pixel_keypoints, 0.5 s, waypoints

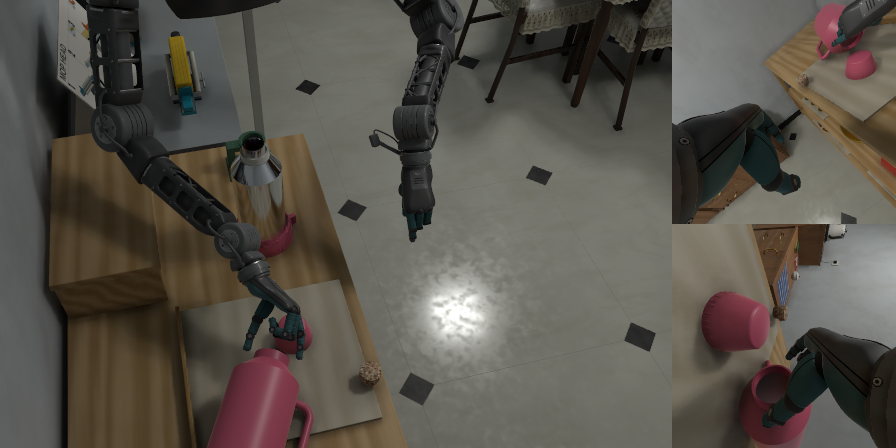R -119 240 1346, -16 98 -12, 98 14 -13, 61, tips 15 -5 125, 15 98 125, 6 43 74, -10 40 66. L 158 0 1507, 0 66 75, -12 -75 65, 38, tips 15 -10 124, 15 -83 125, 6 -44 74, -10 -41 66. Base. Camera 1263, 0 -66 -75

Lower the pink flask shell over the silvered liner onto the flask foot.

R446608498418696498455705499t499500500i500500500m500500500r500500500 L576441500569483501574516498t500500500i501501500m500500499r500500500 B500500500
